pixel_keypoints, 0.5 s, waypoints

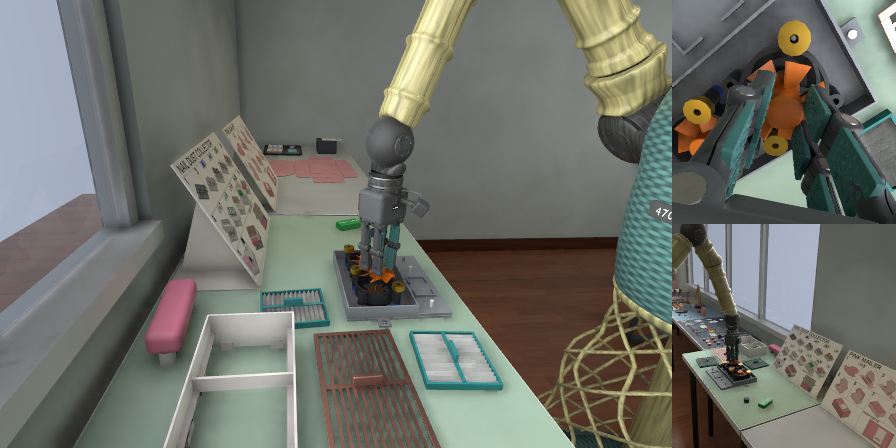R 83 72 745, -4 93 36, -71 23 -66, 26. Base. Camera 426, 4 -93 -36

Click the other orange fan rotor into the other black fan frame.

R545488514545569508534577518 B500500500
